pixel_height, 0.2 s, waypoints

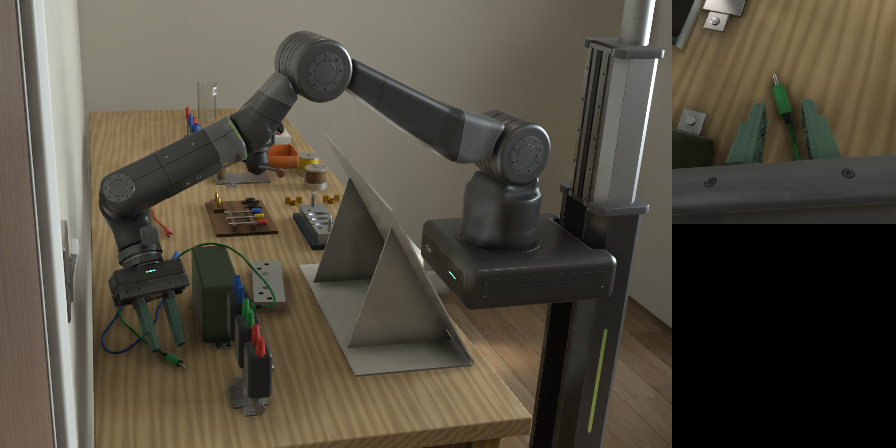R -234 663 1216, 37 74 -56, -84 0 -54, 30. Base. Camera 692, 1 36 93, 100 -4 0

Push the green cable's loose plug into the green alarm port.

R168348019500500500500 B500500500
